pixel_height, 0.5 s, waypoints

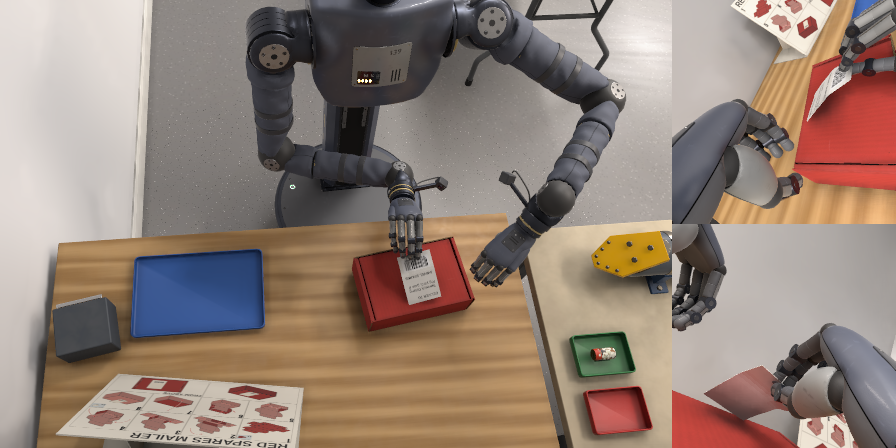R 224 1236 487, 6 33 -94, -3 -94 -34, 0, tips 16 43 123, 21 55 125, 4 54 125, -12 51 121, -28 52 109. L 373 1222 454, -13 98 -12, 72 18 67, 25, tips 15 -27 125, 21 -67 126, 4 -67 126, -12 -68 122, -27 -70 109. Base. Camera 1383, 3 91 41, 100 -4 0

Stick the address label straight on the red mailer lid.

R410253113500500500500t501506498i500496498m499498499r500499500l500500500 L482265161500500500499t500500500i500500500m500500500r500500500l500500500 B500500500
